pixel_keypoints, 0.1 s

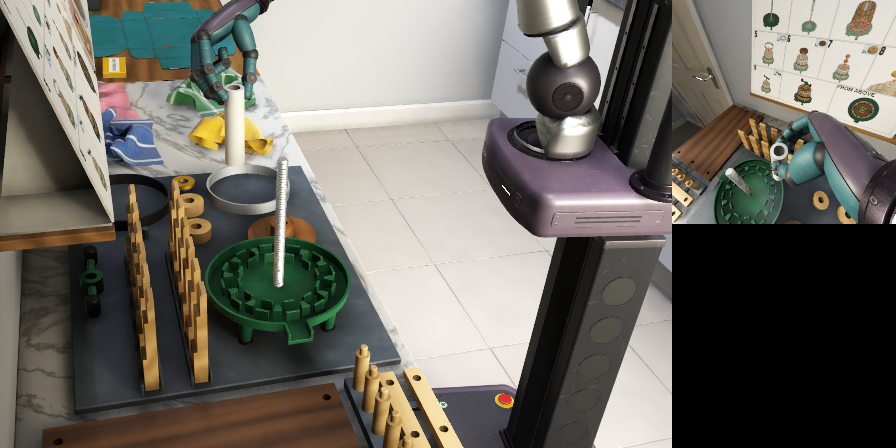R -144 -183 1109, 19 98 2, -90 18 -40, 19, tips 15 28 124, 23 62 125, 6 62 125, -10 41 57, -21 38 54. Base. Camera 791, 7 -84 -54

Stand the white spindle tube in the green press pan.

R409144446436273445419276449t502521493i498489496m499490496r500500499l500501500
